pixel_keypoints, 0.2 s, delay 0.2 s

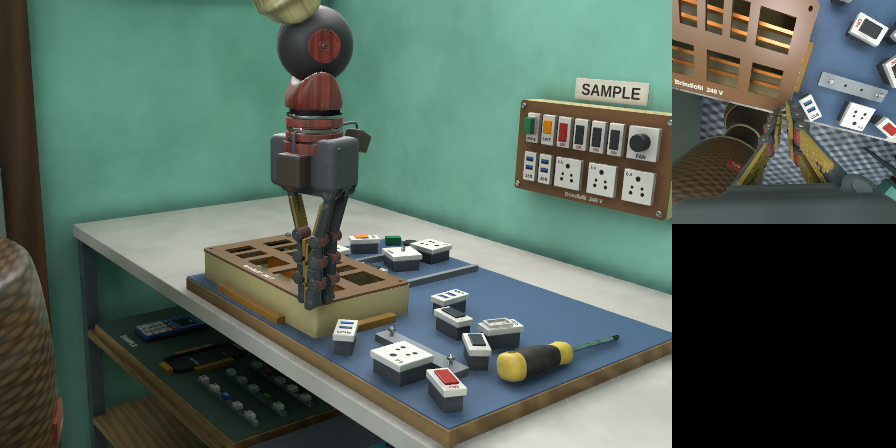R -27 75 904, -2 97 25, 81 16 -56, 6. Camera 380, 2 -97 -25

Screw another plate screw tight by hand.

R477443501463589505491599496
